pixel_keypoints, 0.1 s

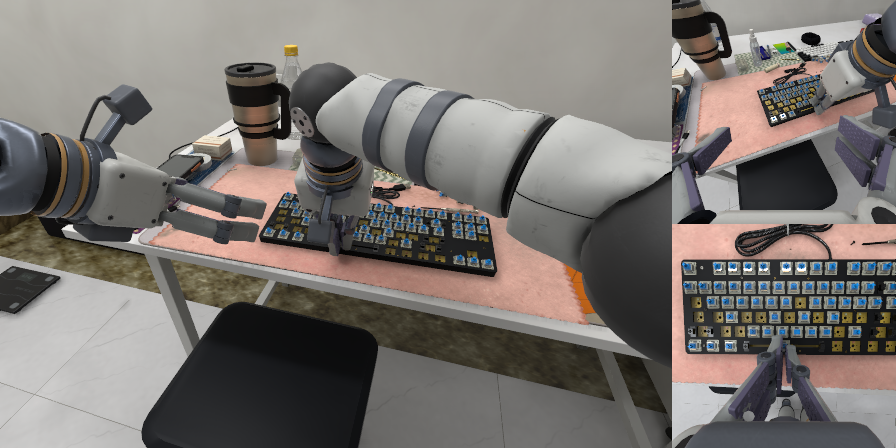R 8 21 508, 7 56 82, 97 14 -18, 2. L -139 -25 411, 47 7 88, 82 33 -47, 120. Camera 1101, 0 -81 -58

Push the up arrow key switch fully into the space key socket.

R499437500498518498510521500 L278441503
